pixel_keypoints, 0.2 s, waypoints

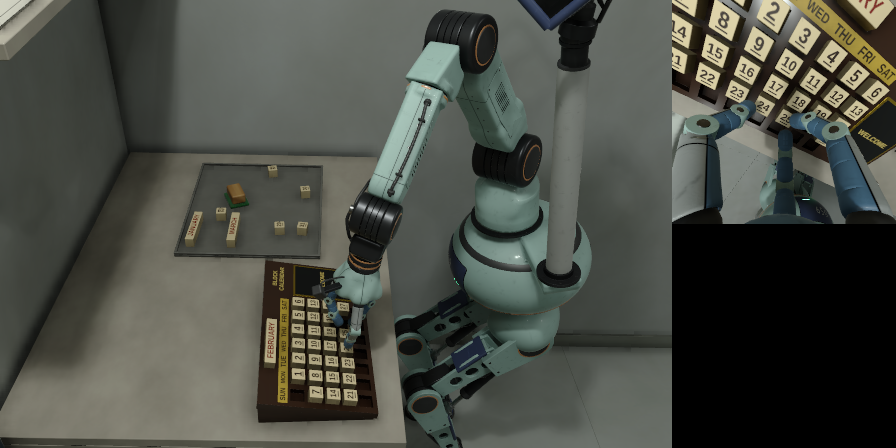R 21 190 1218, -19 79 58, -8 -60 79, 34, tips 0 -44 149, 12 9 148, -12 9 147. Base. Camera 960, 2 -80 -60

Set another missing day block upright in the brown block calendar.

R514552527505635528500608523t500504499i500499500m500499500 B500500500
